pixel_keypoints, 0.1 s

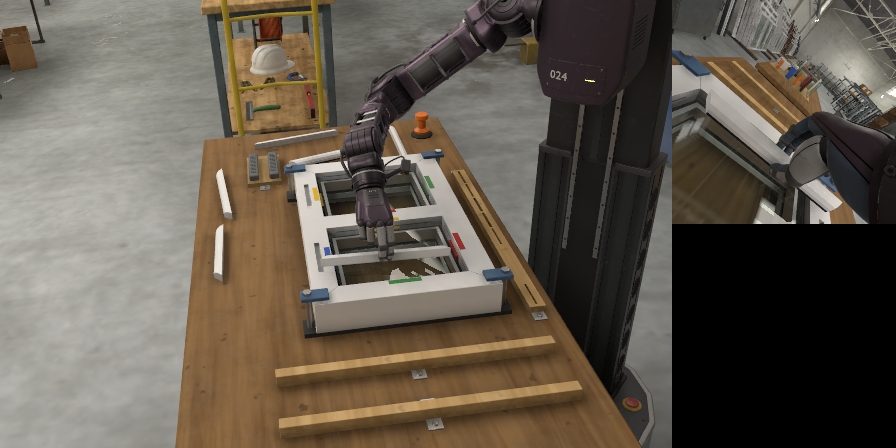R 88 51 1308, 8 94 34, 11 34 -94, 14, tips 12 26 104, 19 53 105, 5 52 105, -8 35 47, -18 35 42. Base. Camera 1675, -5 -85 -52

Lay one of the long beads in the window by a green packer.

R544449499546539494548545504t501511496i499495499m500494497r500499501l500500500 B500500500
